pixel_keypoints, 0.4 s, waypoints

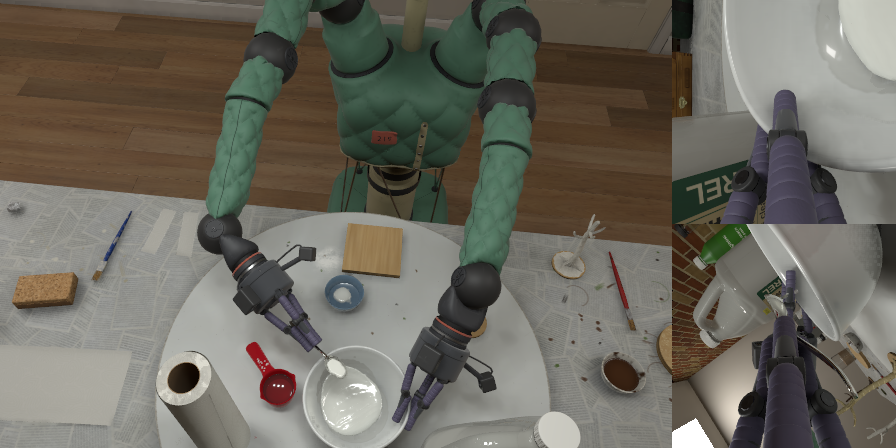R -40 193 896, 66 73 -18, -20 39 90, 8. L 112 313 873, -45 89 8, -46 -31 83, 11. Camera 966, 1 -59 -81

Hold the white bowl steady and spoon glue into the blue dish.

R429591500475669502473673497 L602692501563781498572795503
